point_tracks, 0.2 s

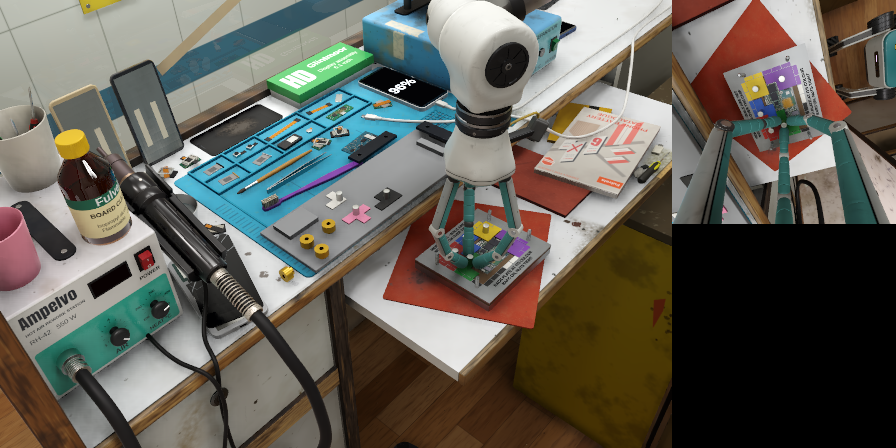R 175 43 844, 7 75 65, -6 66 -75, 9, tips 0 -12 199, 10 6 200, -8 5 200. Base. Camera 1339, -8 -75 -65
0: (475.5, 183.0, 0.765)
1: (467.5, 248.1, 0.854)
2: (469.6, 263.5, 0.833)
3: (0.000, -0.012, 0.199)
4: (0.010, 0.006, 0.200)
5: (-0.008, 0.005, 0.200)
base: (0.000, 0.000, 0.000)

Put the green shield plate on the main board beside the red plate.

0: (475.5, 183.0, 0.765)
1: (467.3, 246.0, 0.858)
2: (469.9, 265.7, 0.830)
3: (0.000, -0.016, 0.199)
4: (0.014, 0.008, 0.200)
5: (-0.014, 0.008, 0.200)
